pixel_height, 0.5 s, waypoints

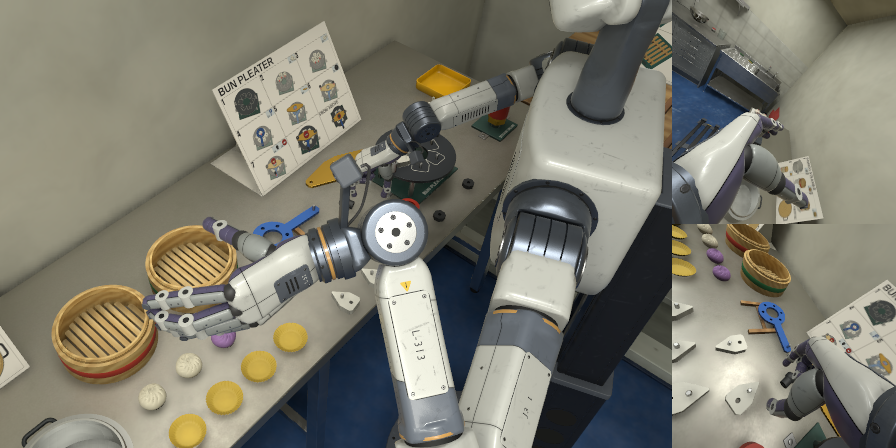R 127 1119 1125, 0 99 -10, -100 0 0, 37, tips 15 11 125, 15 82 126, 6 43 74, -10 40 66, -22 39 59. L -137 553 440, -90 22 37, 37 -4 93, 96, tips 15 12 123, 21 -106 124, 4 -106 125, -13 -107 122, -28 -104 102. Base. Camera 1220, 3 74 67, 100 -4 0

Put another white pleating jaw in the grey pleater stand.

R349219077526438508499t500500500i500500500m500500499r500500500l500500500 L185263667 B500500500
